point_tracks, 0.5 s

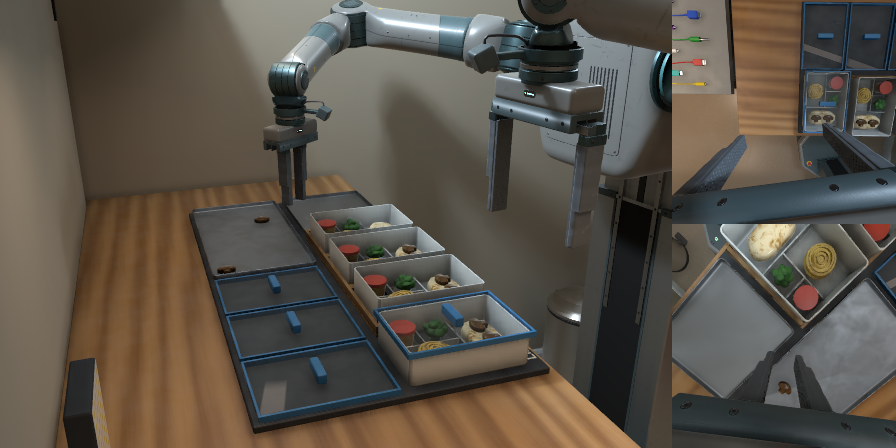R -93 -61 1489, 2 94 35, -59 30 -75, 34. L 241 -8 811, 2 93 36, -44 -31 84, 128. Base. Camera 1399, -2 -93 -35
0: (290.5, 143.0, 1.446)
1: (300.8, 192.5, 1.509)
2: (285.1, 199.0, 1.468)
10: (542.7, 118.4, 0.768)
11: (494.3, 199.1, 0.873)
12: (578.9, 236.5, 0.748)
base: (0.000, 0.000, 0.000)

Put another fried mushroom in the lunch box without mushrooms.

0: (257.0, 152.3, 1.496)
1: (261.2, 199.2, 1.564)
2: (259.0, 206.9, 1.513)
10: (542.9, 118.6, 0.768)
11: (494.5, 199.2, 0.873)
12: (579.1, 236.7, 0.749)
